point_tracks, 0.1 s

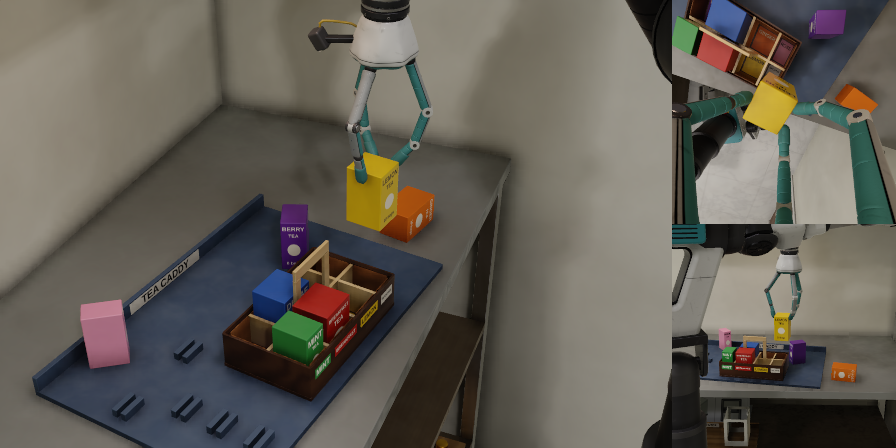R 60 -88 1269, 0 83 55, 53 -47 71, 44, tips 0 -48 200, 16 9 200, -16 9 200. Base. Camera 869, 0 -83 -55
0: (382.2, 75.2, 1.203)
1: (367.7, 167.8, 1.247)
2: (391.4, 147.7, 1.292)
3: (0.000, -0.048, 0.200)
4: (0.016, 0.009, 0.200)
5: (-0.016, 0.009, 0.200)
base: (0.000, 0.000, 0.000)

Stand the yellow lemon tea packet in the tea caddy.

0: (362.3, 84.9, 1.158)
1: (351.9, 178.2, 1.207)
2: (370.6, 161.6, 1.242)
3: (0.000, -0.042, 0.200)
4: (0.013, 0.005, 0.199)
5: (-0.013, 0.005, 0.199)
